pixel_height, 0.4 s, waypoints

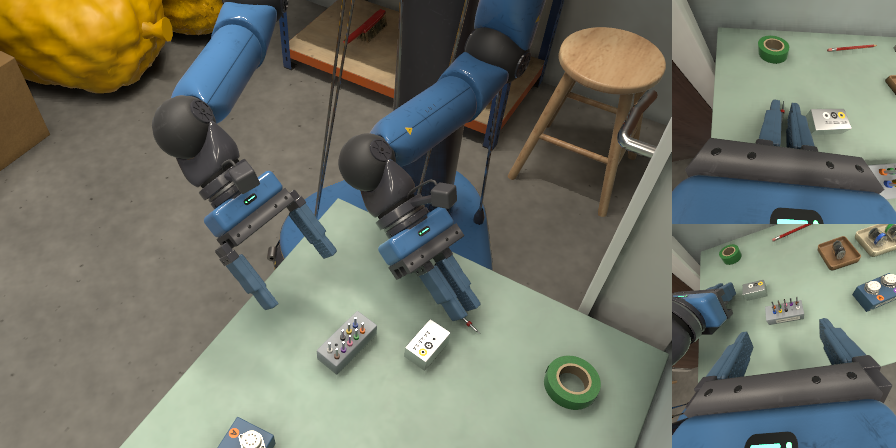R -61 660 479, 59 62 -53, -67 0 -74, 94. L 150 717 466, 54 50 -68, -78 0 -62, 14. Camera 744, -1 76 65, 100 2 0

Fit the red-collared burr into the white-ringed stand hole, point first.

R295272083500500500500 L460308019500500500500
